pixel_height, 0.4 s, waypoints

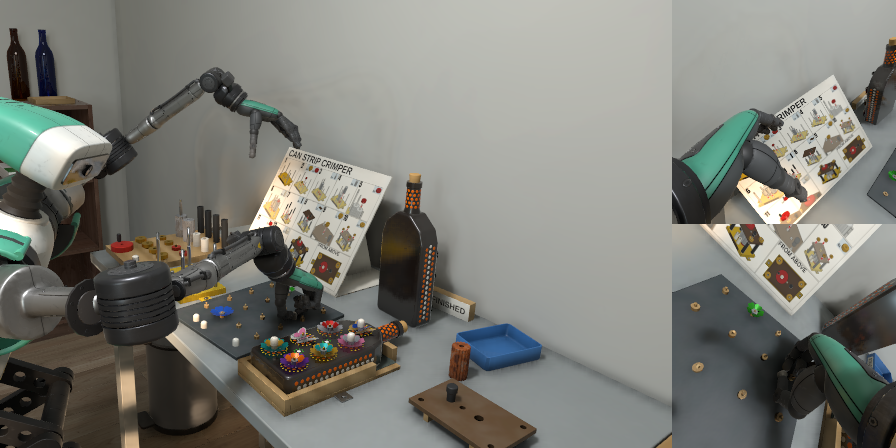R -60 546 1089, 0 100 0, 67 0 74, 1, tips 18 34 106, 18 57 108, 6 43 70, -9 40 62, -22 39 56. L -139 259 1438, 28 93 -23, -92 19 -34, 96, tips 15 12 123, 21 -106 124, 4 -106 125, -13 -107 122, -28 -104 102. Base. Camera 555, 1 30 95, 100 -4 0

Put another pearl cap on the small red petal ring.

R295314017500500500499t500502499i500497499m500501498r500500499l500501499 B500500500
